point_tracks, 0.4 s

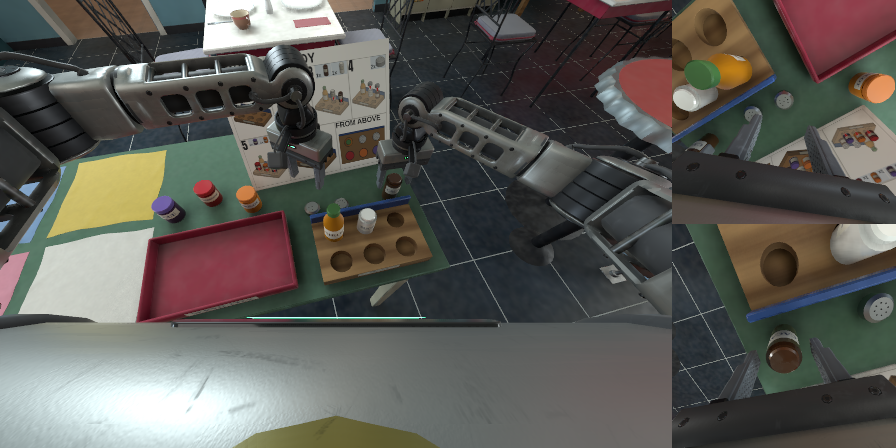R 151 -113 586, 0 48 88, -99 15 -8, 66. L -65 -104 496, 0 47 88, -87 -44 24, 57. Base. Head 0 62. Camera 530, 0 -47 -88
0: (405.5, 143.6, 0.480)
1: (408.7, 177.6, 0.589)
2: (377.0, 182.1, 0.582)
10: (297.6, 130.6, 0.390)
11: (291.5, 169.3, 0.505)
12: (320.6, 182.8, 0.487)
base: (0.000, 0.000, 0.000)
head: (0.000, 1.081)

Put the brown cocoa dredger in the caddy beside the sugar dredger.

0: (404.9, 145.4, 0.485)
1: (408.2, 178.8, 0.593)
2: (376.7, 183.3, 0.587)
